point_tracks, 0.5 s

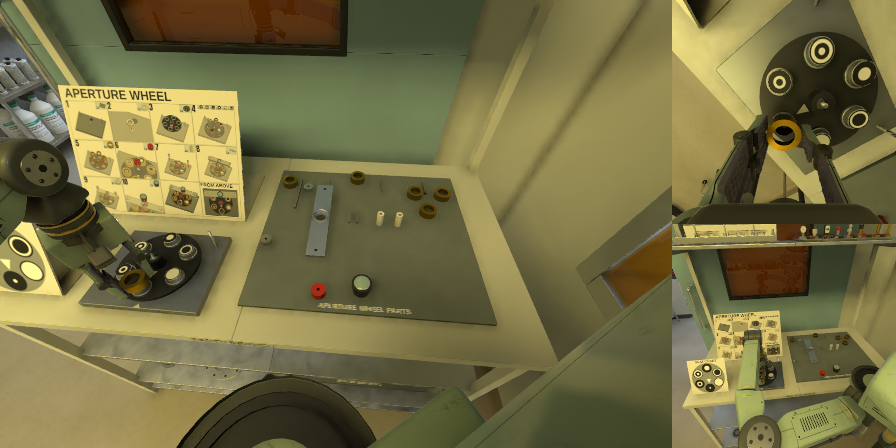R -381 98 505, 0 68 74, 66 -56 51, 41. Base. Camera 1310, 0 -67 -74
0: (85.9, 234.0, 0.417)
1: (112.1, 286.9, 0.490)
2: (146.1, 265.5, 0.520)
base: (0.000, 0.000, 0.000)

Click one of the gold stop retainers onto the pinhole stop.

0: (96.6, 243.9, 0.436)
1: (122.9, 291.5, 0.512)
2: (150.1, 273.8, 0.538)
